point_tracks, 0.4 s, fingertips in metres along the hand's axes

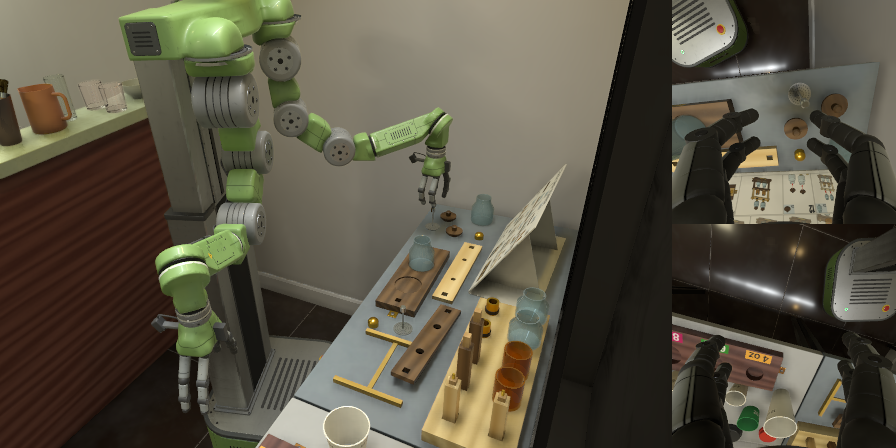R -243 294 964, 6 86 51, 19 -51 84, 126, tips 18 -74 147, 18 74 147, -18 74 147, -18 -74 147. L 321 -88 1627, 6 86 51, 59 -44 68, 57, tips 18 36 147, 18 -36 147, -18 -36 147, -18 37 147. Base. Camera 878, -6 -86 -51
0: (197.7, 328.0, 0.903)
1: (194.3, 405.1, 0.903)
2: (224.2, 347.1, 1.025)
3 thumb: (0.018, -0.074, 0.147)
4 index: (0.018, 0.074, 0.147)
5 middle: (-0.018, 0.074, 0.147)
6 ring: (-0.018, -0.074, 0.147)
10: (434.5, 162.6, 1.566)
11: (438.2, 191.6, 1.653)
12: (427.5, 201.1, 1.601)
13 thumb: (0.018, 0.036, 0.147)
14 index: (0.018, -0.036, 0.147)
15 middle: (-0.018, -0.036, 0.147)
16 ring: (-0.018, 0.037, 0.147)
base: (0.000, 0.000, 0.000)

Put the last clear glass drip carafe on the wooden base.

0: (197.6, 327.9, 0.903)
1: (194.2, 405.0, 0.903)
2: (224.1, 347.0, 1.025)
10: (436.0, 159.4, 1.588)
11: (436.0, 187.5, 1.681)
12: (432.5, 198.1, 1.619)
14 index: (0.018, -0.037, 0.147)
15 middle: (-0.018, -0.037, 0.147)
16 ring: (-0.018, 0.036, 0.147)
